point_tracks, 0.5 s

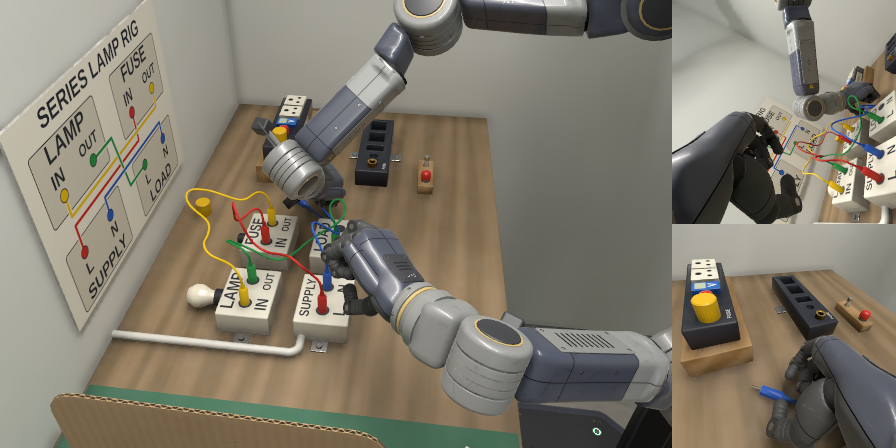R -58 -49 1128, -33 44 83, 73 -43 52, 15, tips 17 26 106, 17 68 108, 7 44 74, -10 40 66, -21 39 60. L 4 60 729, -62 22 76, 12 98 -18, 15, tips 17 -26 106, 18 -68 108, 6 -43 74, -10 -40 66, -21 -39 59. Base. Camera 698, -1 -77 -63
0: (324.0, 162.5, 1.028)
1: (296.2, 200.3, 1.118)
2: (310.6, 192.6, 1.137)
3: (0.017, 0.026, 0.106)
4: (0.017, 0.068, 0.108)
5: (0.007, 0.044, 0.074)
6: (-0.010, 0.040, 0.066)
7: (-0.021, 0.039, 0.060)
10: (409.3, 255.1, 0.638)
11: (340.0, 287.4, 0.726)
12: (336.5, 258.6, 0.732)
13: (0.017, -0.026, 0.106)
14: (0.018, -0.068, 0.108)
15: (0.006, -0.043, 0.074)
16: (-0.010, -0.040, 0.066)
17: (-0.021, -0.039, 0.059)
base: (0.000, 0.000, 0.000)

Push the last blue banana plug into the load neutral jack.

0: (320.4, 172.0, 1.048)
1: (293.2, 208.6, 1.139)
2: (307.6, 200.8, 1.157)
10: (409.5, 254.7, 0.638)
11: (340.2, 287.2, 0.726)
12: (336.7, 258.3, 0.732)
15: (0.006, -0.044, 0.075)
16: (-0.010, -0.040, 0.065)
